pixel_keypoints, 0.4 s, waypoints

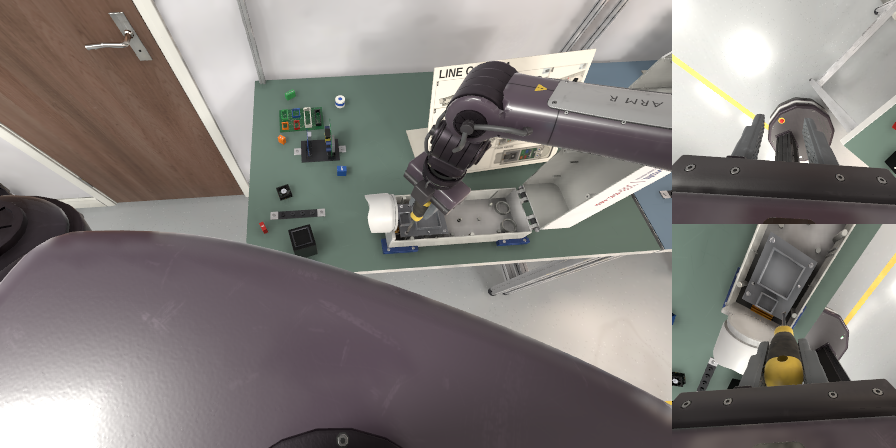R 183 -37 623, 0 41 91, 63 71 -32, 31. L -485 61 570, 0 41 91, 76 -59 27, 44. Base. Head 20 66. Camera 1600, 0 -41 -91

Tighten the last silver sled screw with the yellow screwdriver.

R601425507583466499583477513 L194509499269530499238560500 B500500500
